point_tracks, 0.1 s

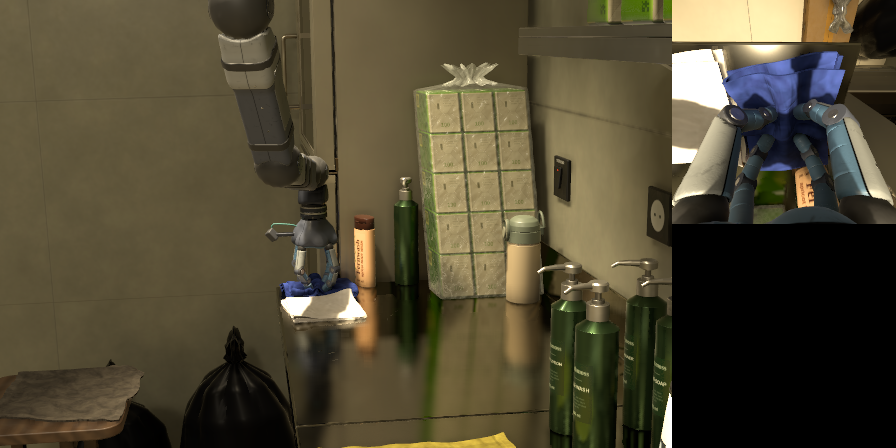R -45 133 2125, 2 98 20, 63 -17 76, 34, tips 0 -21 147, 25 1 147, 0 29 147, -28 0 147. Base. Camera 1369, -3 -98 -20
0: (313.1, 230.1, 2.101)
1: (306.7, 285.4, 2.105)
2: (322.4, 280.1, 2.146)
3: (0.000, -0.021, 0.147)
4: (0.025, 0.001, 0.147)
5: (0.000, 0.029, 0.147)
6: (-0.028, 0.000, 0.147)
base: (0.000, 0.000, 0.000)

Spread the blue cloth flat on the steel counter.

0: (313.0, 231.4, 2.101)
1: (309.4, 285.8, 2.111)
2: (319.5, 282.4, 2.137)
3: (0.000, -0.016, 0.146)
4: (0.020, 0.000, 0.147)
5: (0.000, 0.023, 0.147)
6: (-0.023, 0.000, 0.147)
